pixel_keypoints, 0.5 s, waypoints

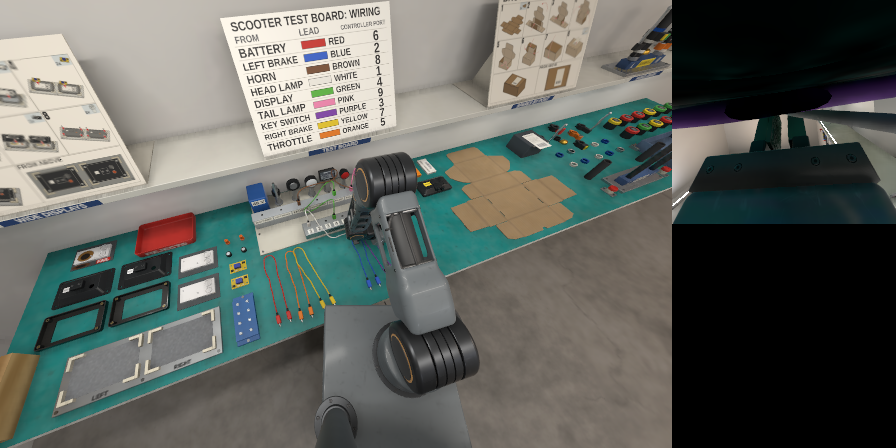R 212 37 872, 79 13 61, -29 -78 55, 12. Base. Head 0 55. Camera 1559, 0 -57 -82

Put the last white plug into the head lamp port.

R537480437554508447553501441 B500500500 E499500
